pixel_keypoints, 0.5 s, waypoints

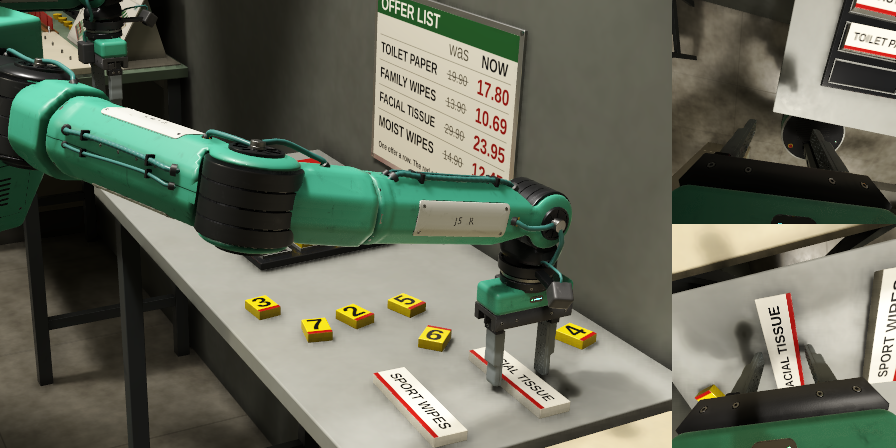R 227 180 1393, -2 93 37, -90 14 -40, 60. L -412 -220 2024, -2 93 36, 49 32 -81, 80. Base. Camera 695, 2 -93 -37

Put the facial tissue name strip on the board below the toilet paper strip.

R686586501697711497661723505 L269219500
